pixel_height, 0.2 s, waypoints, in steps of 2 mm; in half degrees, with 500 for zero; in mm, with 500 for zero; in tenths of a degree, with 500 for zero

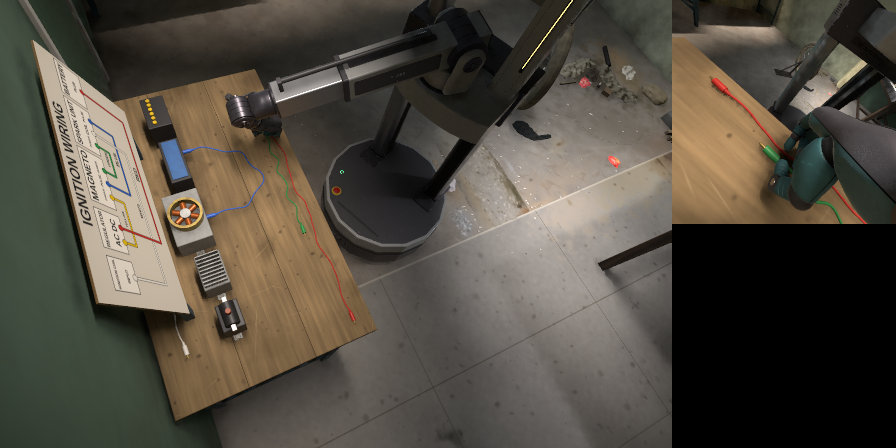R -77 1178 849, -12 99 6, 83 7 56, 2, tips 18 33 104, 18 63 105, 6 36 87, -9 31 78, -18 33 69. Base. Camera 2019, 13 91 40, 99 -14 0

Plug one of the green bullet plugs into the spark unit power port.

R264131419500501500500t500500501i499500500m500500500r500500500l500500500
